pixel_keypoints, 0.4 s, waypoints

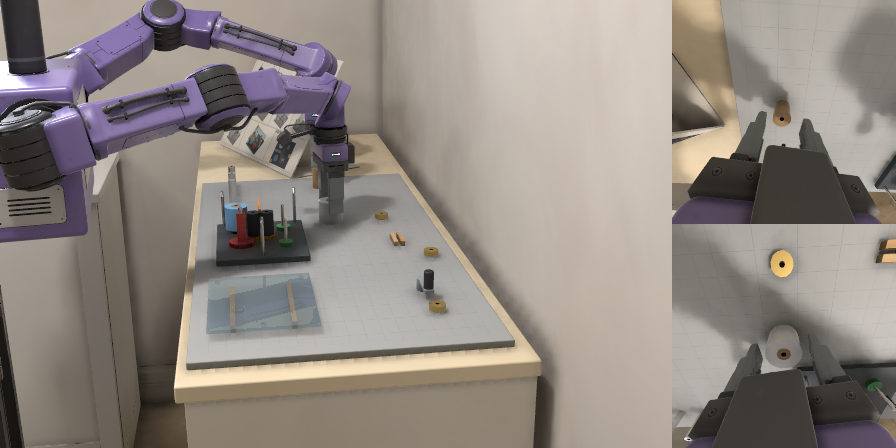R -10 -44 1767, 2 95 32, 25 30 -92, 68. L -39 -145 1985, 2 95 32, -2 32 -95, 49. Base. Camera 574, -2 -95 -32

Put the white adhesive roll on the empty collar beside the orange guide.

R493382501489460501500480501 L480321500
